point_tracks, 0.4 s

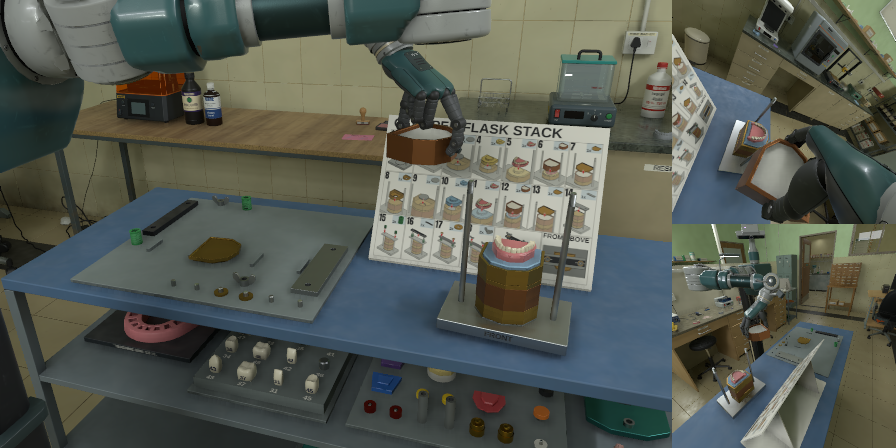R 143 -131 886, 2 92 40, 72 27 -64, 81, tips 15 0 125, 24 95 126, 6 96 125, -10 43 56, -22 42 51. Base. Camera 1397, -2 -91 -41
0: (430.0, 60.3, 0.838)
1: (400.8, 133.9, 0.918)
2: (453.9, 144.9, 0.854)
3: (0.015, 0.000, 0.125)
4: (0.024, 0.095, 0.126)
5: (0.006, 0.096, 0.125)
6: (-0.010, 0.043, 0.056)
7: (-0.022, 0.042, 0.051)
base: (0.000, 0.000, 0.000)

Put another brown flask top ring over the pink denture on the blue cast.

0: (457.2, 59.5, 0.822)
1: (435.3, 134.0, 0.905)
2: (470.8, 146.5, 0.834)
3: (0.016, 0.035, 0.123)
4: (0.022, 0.076, 0.127)
5: (0.006, 0.077, 0.124)
